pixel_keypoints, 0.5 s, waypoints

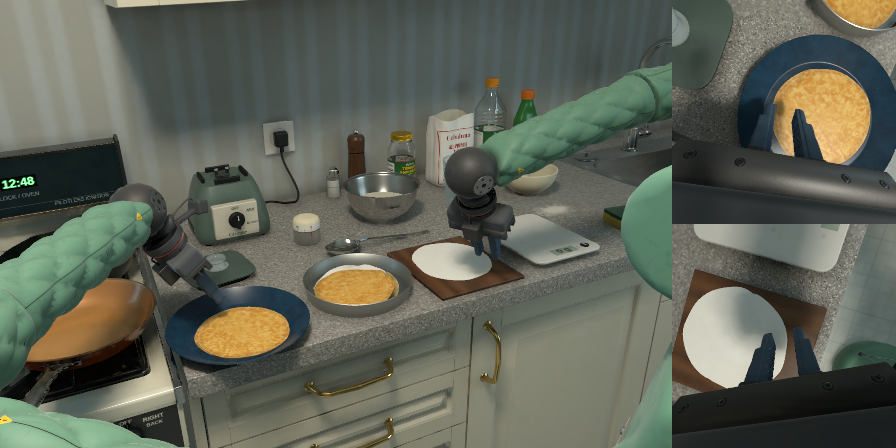R 294 51 1140, 31 66 68, 80 20 -57, 23. L -216 120 1035, 44 67 60, 61 26 -75, 22. Base. Camera 561, -4 -92 -39

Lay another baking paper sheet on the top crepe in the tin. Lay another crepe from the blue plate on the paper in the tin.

R635498521635554520655562520 L346558522 B500500500
